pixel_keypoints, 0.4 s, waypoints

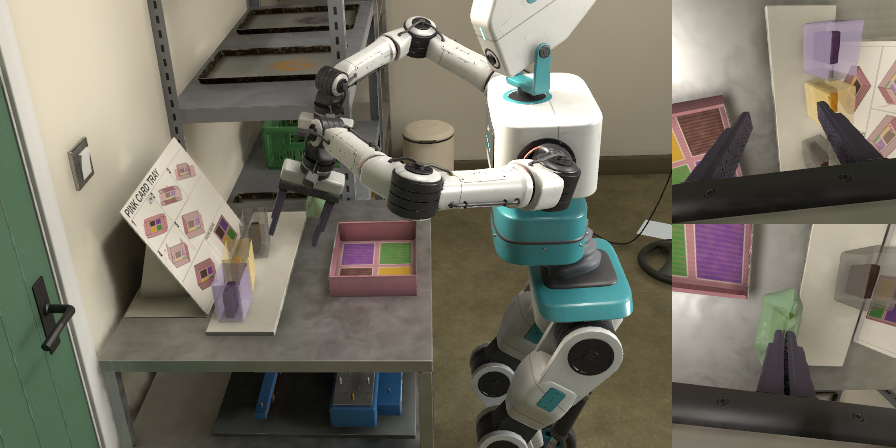R -44 -108 2047, -13 87 48, -99 -16 2, 2. L -90 21 1775, -29 78 56, -96 -26 -14, 84. Base. Camera 1003, -7 -88 -46

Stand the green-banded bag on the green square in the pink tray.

R543382459542453460536452460 L472447500 B500500500
